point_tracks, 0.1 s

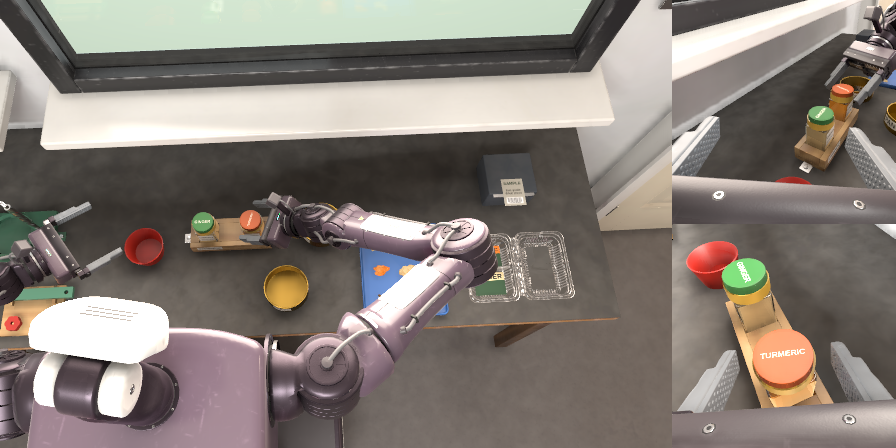R -195 -6 1296, -78 -2 63, 30 -89 34, 80. L -491 13 1158, 74 -49 46, 60 79 -14, 110. Base. Camera 1309, 0 -36 -93
0: (288.6, 221.1, 1.220)
1: (243.9, 239.6, 1.279)
2: (258.8, 201.5, 1.313)
10: (42.9, 259.2, 1.103)
11: (116.6, 254.1, 1.149)
12: (82.7, 204.9, 1.167)
base: (0.000, 0.000, 0.000)

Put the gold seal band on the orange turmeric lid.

0: (294.1, 219.8, 1.204)
1: (248.5, 238.5, 1.263)
2: (263.5, 199.9, 1.297)
